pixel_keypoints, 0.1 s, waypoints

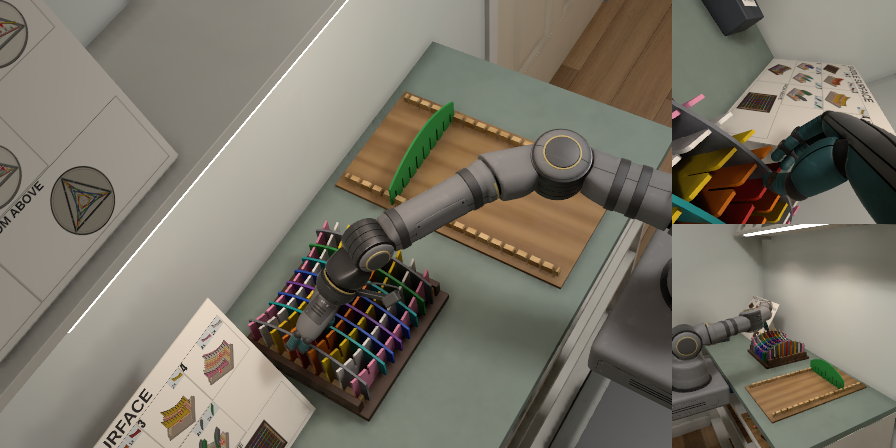R -45 187 1478, -17 44 88, -66 61 -43, 13, tips 13 27 105, 18 52 105, 4 53 105. Base. Camera 1453, -14 -55 -83

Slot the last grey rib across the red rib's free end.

R482626493478654494462678493t499500500i500501500m499502501 B500500500
